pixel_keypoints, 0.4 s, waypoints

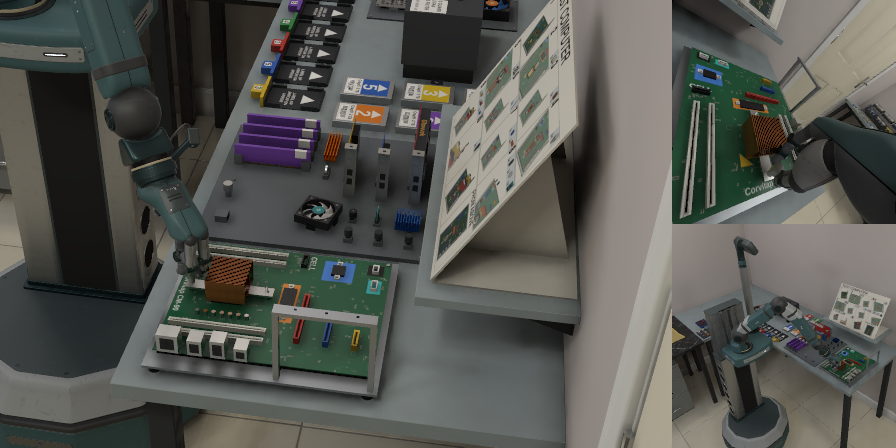R -211 64 1537, -2 80 60, 55 51 -66, 0, tips 7 38 124, 24 57 125, 7 45 68. Base. Camera 1040, 2 -80 -60

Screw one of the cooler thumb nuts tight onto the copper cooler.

R349465500351560500357571500t512508497i494492496m500500500 B500500500
